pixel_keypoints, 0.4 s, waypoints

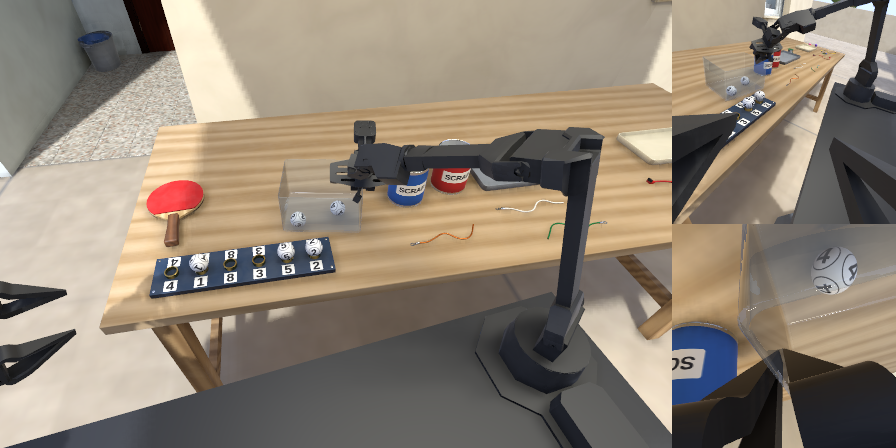R 63 -97 909, 2 14 99, -100 -1 2, 2. L -360 120 482, 78 -20 59, 56 64 -53, 66. Camera 689, 0 -70 -71

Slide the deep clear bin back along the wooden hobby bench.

R487397550483419543477421539 L116690500231675500220599500
